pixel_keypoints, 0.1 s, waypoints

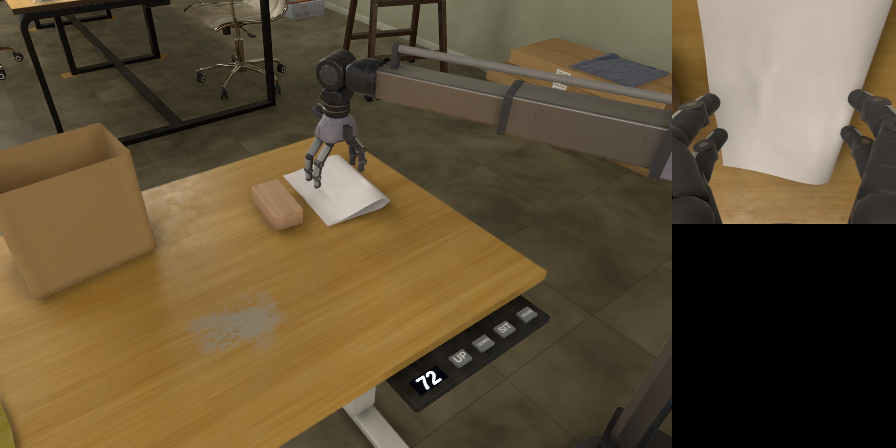R -1 -127 1212, -1 80 60, 81 -34 47, 111, tips 18 -63 147, 18 64 147, -18 63 147, -18 -64 147. Camera 1515, 1 -79 -61

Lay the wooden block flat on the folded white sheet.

R499335486474419485522393488t500499500i500500500m500501499r500500500
